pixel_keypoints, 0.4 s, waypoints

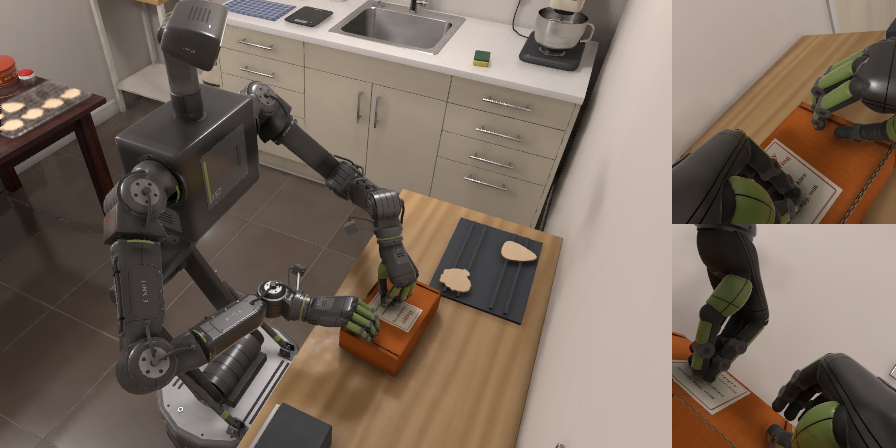R 71 230 1140, 70 63 34, 68 -44 -59, 12, tips 16 36 123, 21 64 125, 4 63 125, -13 63 121, -28 66 110. L 116 176 1207, -19 81 56, -55 -56 62, 0, tips 15 -41 123, 22 -51 126, 4 -49 125, -12 -50 121, -27 -52 110. Base. Camera 1012, 3 -75 -66

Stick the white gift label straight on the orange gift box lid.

R494610505522663511540652499t498476503i500500500m500500500r500500500l500500500 L546556500531610501535618501t500498499i500503499m499499500r500499500l500500500 B500500500
